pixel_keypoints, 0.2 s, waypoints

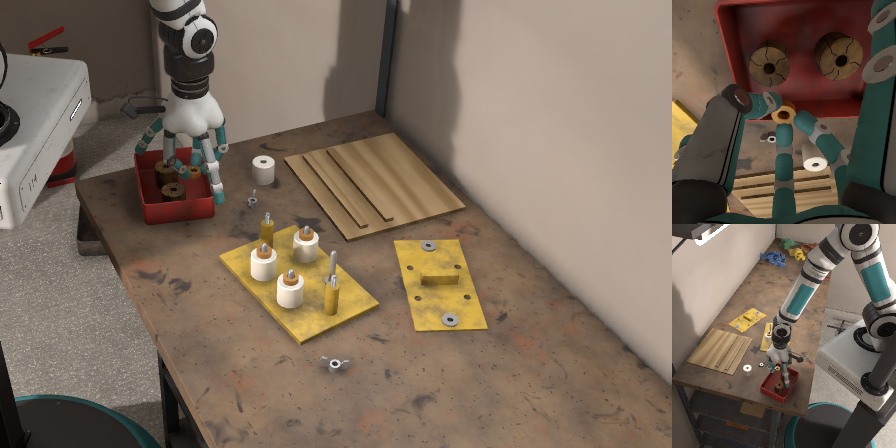R -243 -97 1491, -7 78 62, 66 -43 62, 20, tips 0 -17 146, 99 -32 140, 11 14 146, -11 16 147, -98 -32 140. Base. Camera 948, 7 -78 -62

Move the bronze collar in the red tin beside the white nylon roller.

R383309517378403520390395513t500504498i501500499m499497498r502497498l499500500 B500500500
